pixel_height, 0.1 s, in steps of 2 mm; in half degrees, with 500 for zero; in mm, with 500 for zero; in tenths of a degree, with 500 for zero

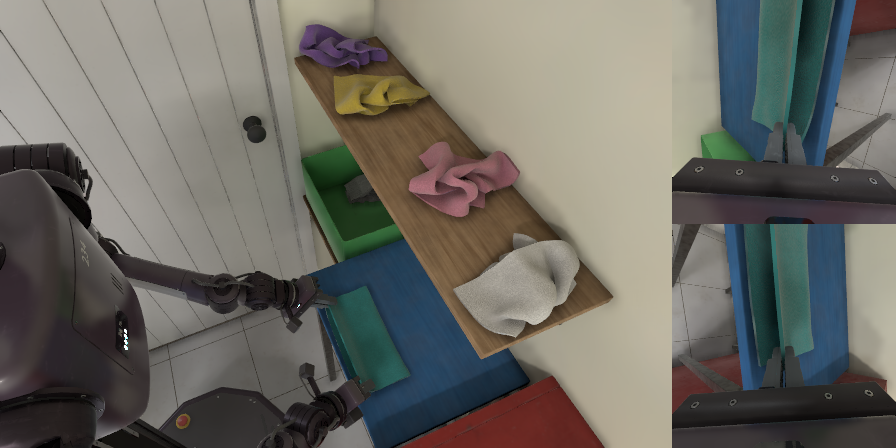R 25 972 291, 57 65 51, 62 -74 25, 3. L -58 971 498, 72 67 20, -62 74 -25, 3. Base. Camera 1800, -4 79 61, 100 5 0

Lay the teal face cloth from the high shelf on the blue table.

R366386414500500499519 L329301414500500500519 B500500500
